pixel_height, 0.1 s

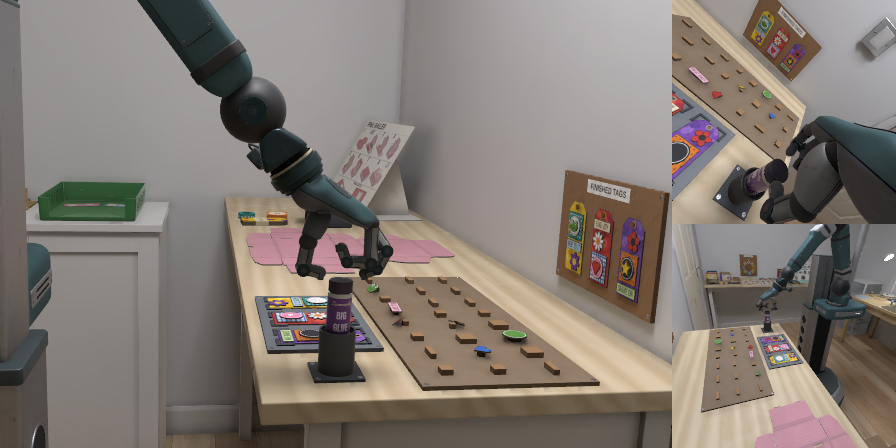R 17 230 906, 0 100 0, 99 0 12, 25, tips 16 19 107, 17 75 108, 6 44 74. Base. Camera 343, 1 17 99, 100 -4 0

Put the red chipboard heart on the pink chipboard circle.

R348268127500496501499t500500500i500500500m500500501 B500500500
